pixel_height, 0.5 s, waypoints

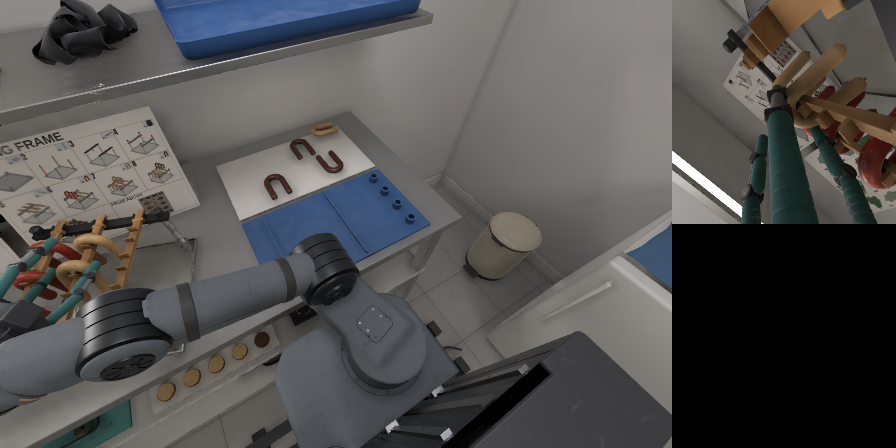R -524 468 251, -19 32 93, 8 95 -31, 74. Base. Camera 669, 0 81 59, 100 0 0

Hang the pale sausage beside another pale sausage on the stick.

R069263192500500500496 B500500500
